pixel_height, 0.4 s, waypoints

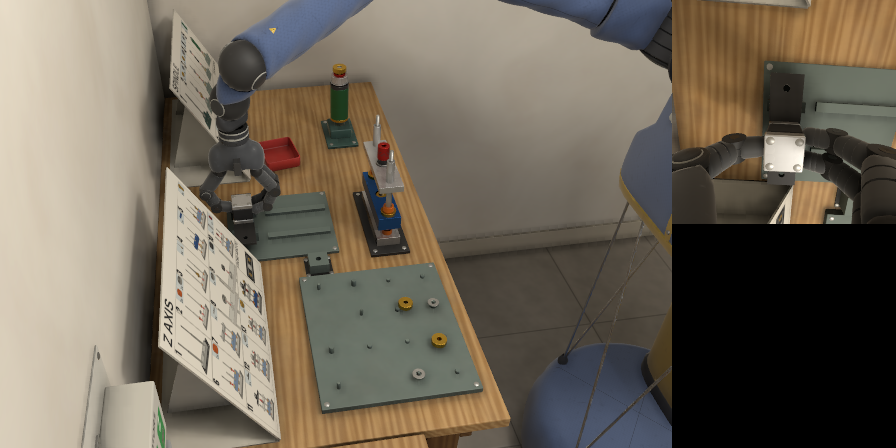R -200 926 1155, 1 100 0, 99 0 16, 35, tips 0 -29 158, 15 29 159, -15 29 160. Base. Camera 976, 0 64 77, 100 0 0

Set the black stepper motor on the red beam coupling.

R243195086500500500485t500516493i500487495m500486495 B500500500
